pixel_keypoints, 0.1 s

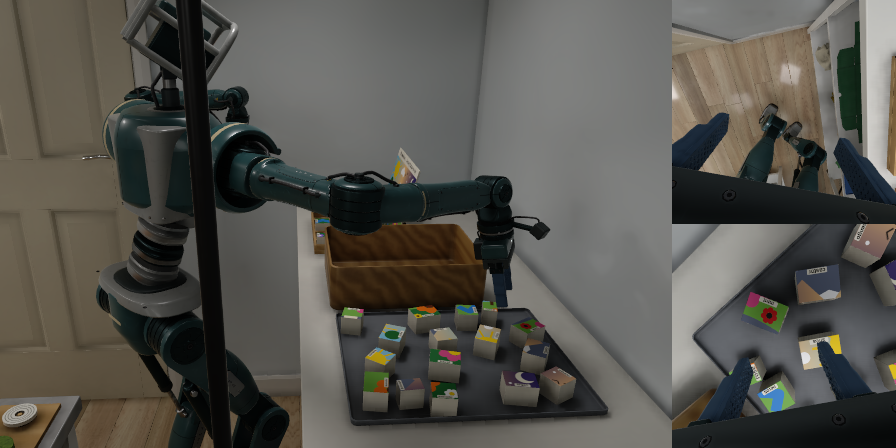R 335 136 1099, 20 94 26, -39 32 -86, 68. L -296 -177 1698, -1 94 35, 94 13 -33, 110. Base. Camera 630, 1 -94 -35

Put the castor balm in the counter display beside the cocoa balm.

R676543470686616468680645467 L402355500 B500500500
